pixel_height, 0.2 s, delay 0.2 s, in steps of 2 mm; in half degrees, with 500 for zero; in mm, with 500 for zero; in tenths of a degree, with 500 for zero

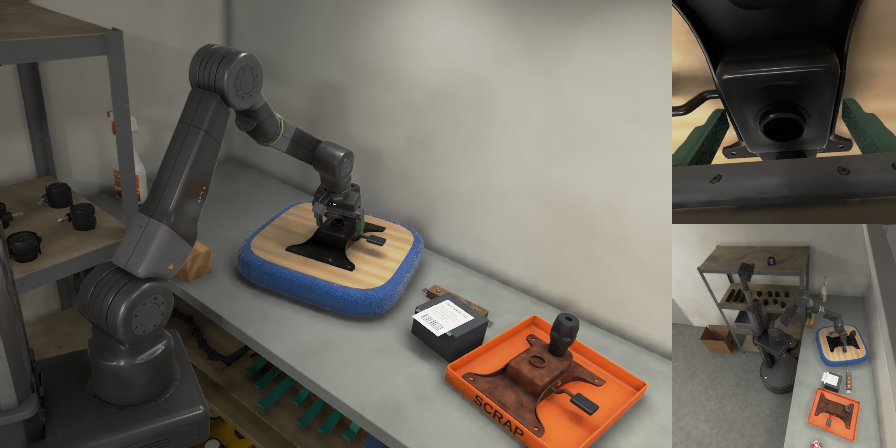R 72 677 1248, 14 94 32, -92 0 40, 105. Base. Camera 1711, 4 47 88, 100 -9 0

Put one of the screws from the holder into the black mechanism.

R336211546499500501500 B500500500
